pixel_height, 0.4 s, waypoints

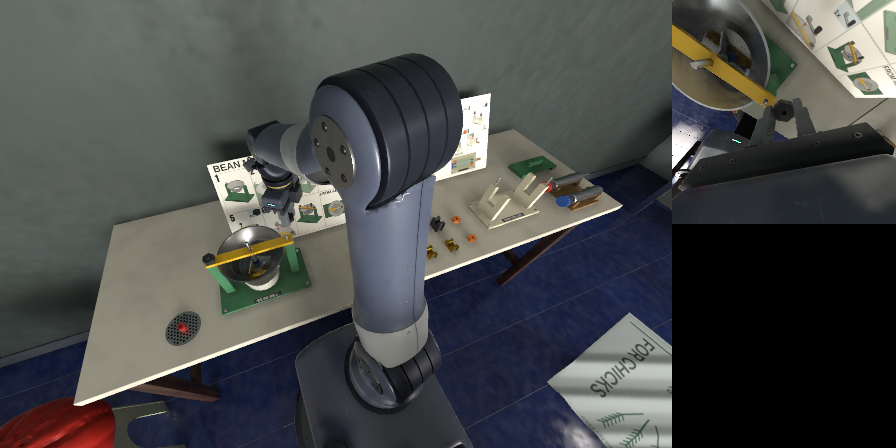R -125 511 424, 1 100 0, 24 0 97, 28. Base. Camera 742, 0 79 62, 100 0 0

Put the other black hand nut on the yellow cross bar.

R283229220499459500472 B500500500
